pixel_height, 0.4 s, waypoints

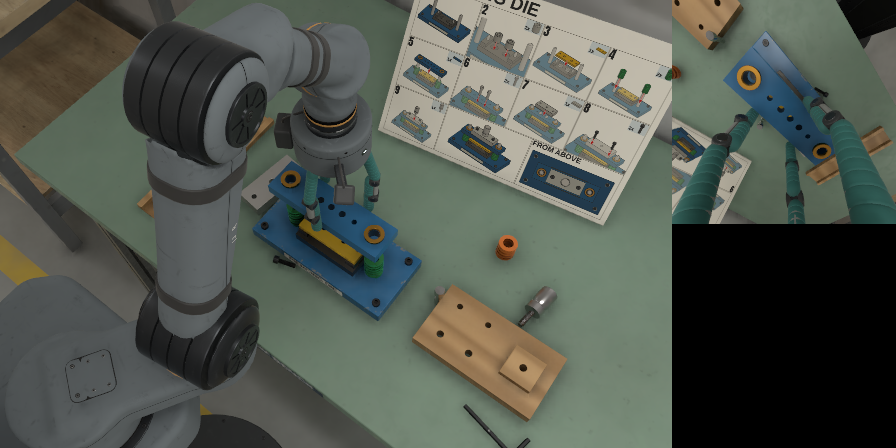R -33 828 494, 0 100 0, -61 0 -79, 79. Camera 970, -4 88 48, 100 4 0

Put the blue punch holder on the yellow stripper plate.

R336203136499500500491
